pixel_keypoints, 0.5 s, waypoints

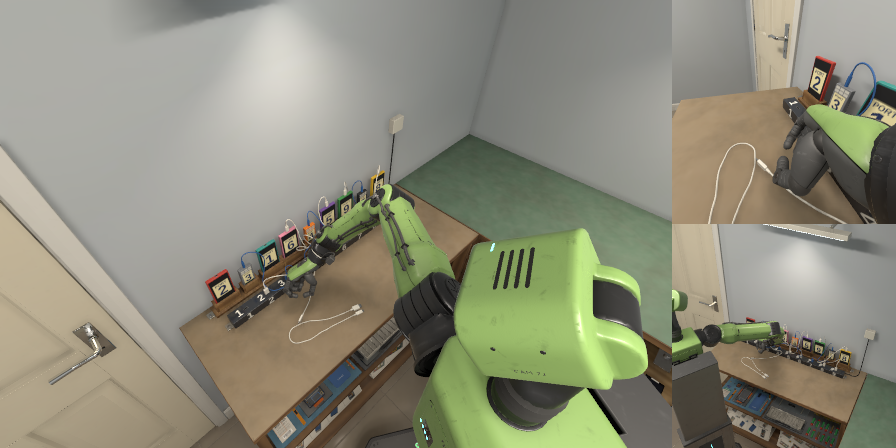R -114 240 1130, 4 95 31, -100 5 -2, 5, tips 18 32 106, 18 62 108, 6 43 74, -10 40 66. Base. Camera 1041, -3 -70 -72

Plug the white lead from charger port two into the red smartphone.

R469565528476614527466611536t500500500i500500500m500500500r500500500 B500500500
